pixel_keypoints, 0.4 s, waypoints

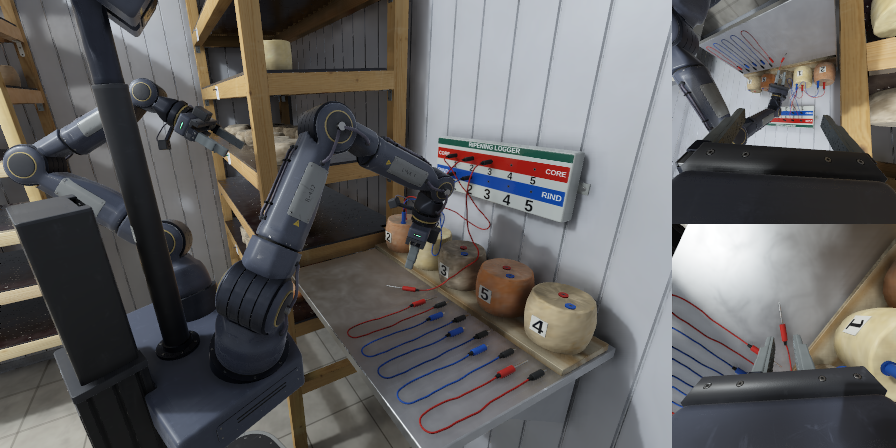R 202 100 914, -16 87 46, 40 -37 84, 26. L -262 -192 848, 84 52 14, 6 -36 93, 110. Base. Camera 1404, -5 -93 -36

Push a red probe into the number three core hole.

R586517518571579516575567516 L352344500 B500500500
